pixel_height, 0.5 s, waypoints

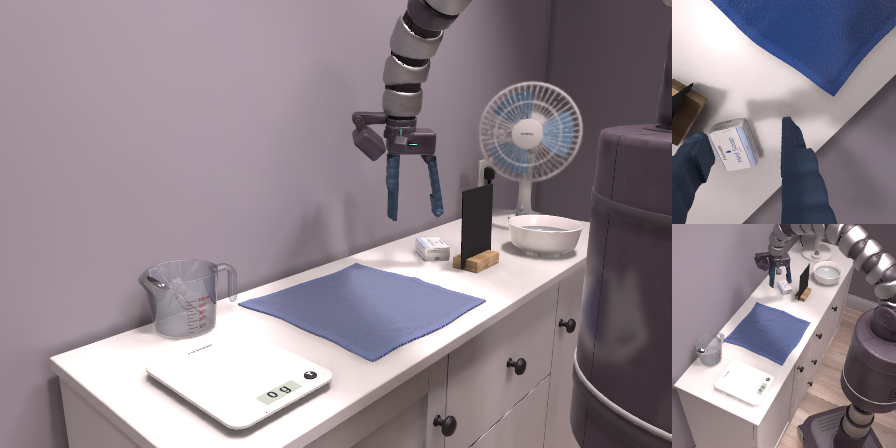R 130 273 1177, -2 99 13, -100 -1 -6, 80. Camera 396, 0 24 97, 100 1 0

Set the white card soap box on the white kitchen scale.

R417211113504495499500
